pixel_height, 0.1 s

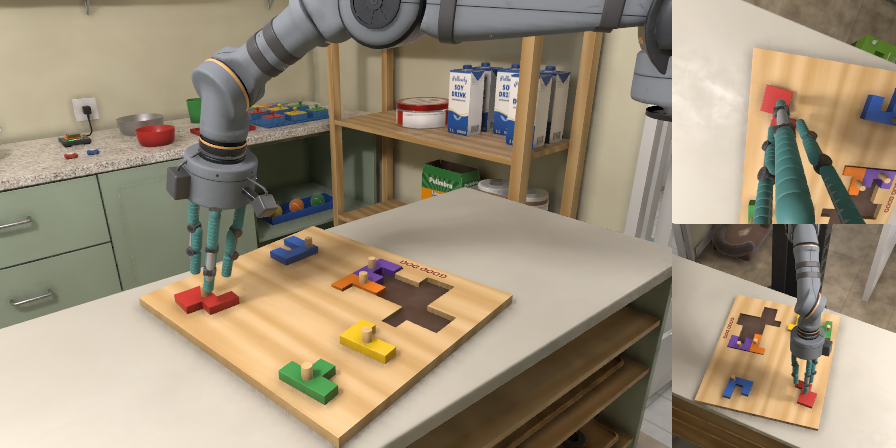R -210 360 713, -23 97 12, -11 -15 98, 40. Camera 433, -1 37 93, 100 4 0

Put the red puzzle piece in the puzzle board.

R205272072501499501500
